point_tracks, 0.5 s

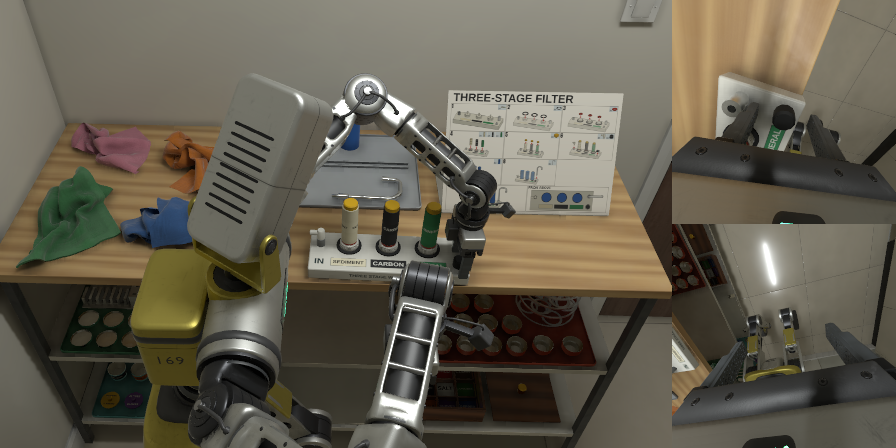R 111 232 954, -1 72 69, -1 69 -72, 110. L 275 81 1413, -3 72 69, 4 70 -72, 68. Base. Camera 1938, 1 -72 -69
0: (417.4, 329.1, 0.871)
1: (406.3, 341.9, 1.001)
2: (412.3, 417.5, 0.907)
10: (469.0, 220.3, 1.330)
11: (463.0, 274.4, 1.382)
12: (455.8, 245.0, 1.445)
base: (0.000, 0.000, 0.000)

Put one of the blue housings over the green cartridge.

0: (417.4, 329.2, 0.871)
1: (406.3, 342.0, 1.001)
2: (412.3, 417.5, 0.907)
10: (472.3, 206.8, 1.305)
11: (466.0, 262.5, 1.356)
12: (458.5, 233.1, 1.420)
